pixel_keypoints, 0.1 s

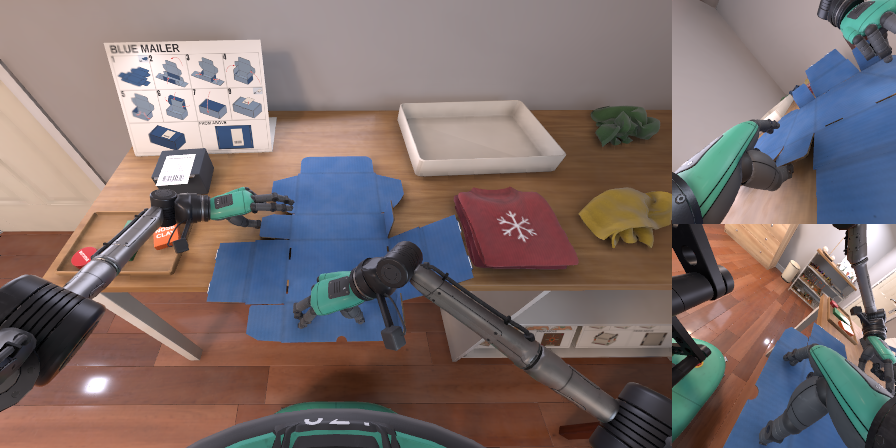R -10 191 580, -1 61 79, -100 0 -1, 96, tips 15 -12 123, 24 106 124, 6 106 125, -10 40 66, -21 39 60. L -170 -3 723, 53 38 76, -80 52 30, 69, tips 15 -41 123, 24 -123 116, 4 -127 121, -10 -40 66, -21 -39 60. Base. Head 0 49. Camera 586, 0 -61 -79

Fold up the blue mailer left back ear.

R495591467525632472466632472t500500500i500500500m500499500r500500500l500500500 L392465500419509499443484502t500498498i500500500m500501500r500500500l500500500 B500500500 E500499
